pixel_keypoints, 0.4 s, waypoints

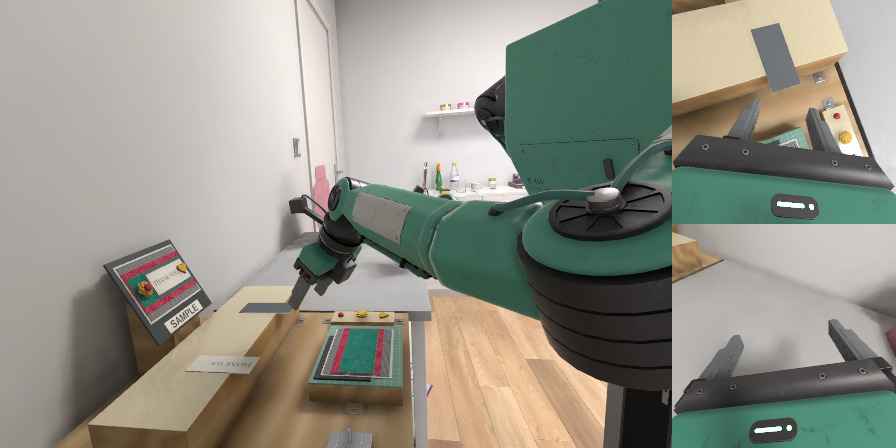R 142 27 1130, -94 35 4, -16 -54 83, 110. L -50 128 668, -40 76 51, 61 -20 77, 60. Base. Camera 354, -7 -98 -19

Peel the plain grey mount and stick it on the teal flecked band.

R581491500551530500539495500 L480527601454590557441614539 B500500500
